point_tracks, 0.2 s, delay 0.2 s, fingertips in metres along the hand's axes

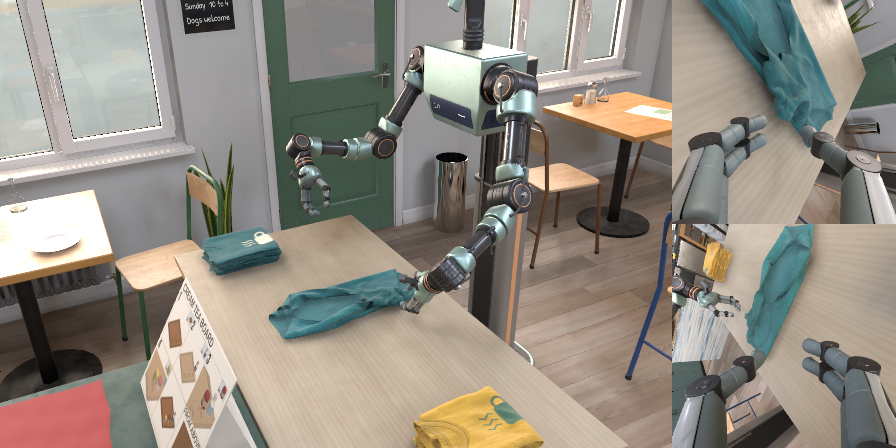R -52 -55 2055, 32 90 -30, -67 44 60, 40, tips 0 -29 146, 12 28 147, -12 28 147. L 210 207 1788, -31 34 89, 23 -88 41, 37, tips 0 27 146, 12 -26 146, -12 -27 147. Base. Camera 1035, -4 -90 -43
0: (307.8, 174.6, 2.091)
1: (325.1, 202.2, 2.036)
2: (313.2, 210.5, 2.073)
3 thumb: (0.000, -0.029, 0.146)
4 index: (0.012, 0.028, 0.147)
5 middle: (-0.012, 0.028, 0.147)
10: (426.5, 284.6, 1.681)
11: (409.9, 285.9, 1.799)
12: (406.3, 304.2, 1.776)
13 thumb: (0.000, 0.027, 0.146)
14 index: (0.012, -0.026, 0.146)
15 middle: (-0.012, -0.027, 0.147)
base: (0.000, 0.000, 0.000)

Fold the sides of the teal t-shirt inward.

0: (307.8, 174.6, 2.091)
1: (325.1, 202.2, 2.037)
2: (313.2, 210.6, 2.073)
10: (426.0, 285.2, 1.688)
11: (406.3, 285.5, 1.804)
12: (407.7, 305.2, 1.784)
13 thumb: (0.000, 0.027, 0.145)
14 index: (0.012, -0.027, 0.146)
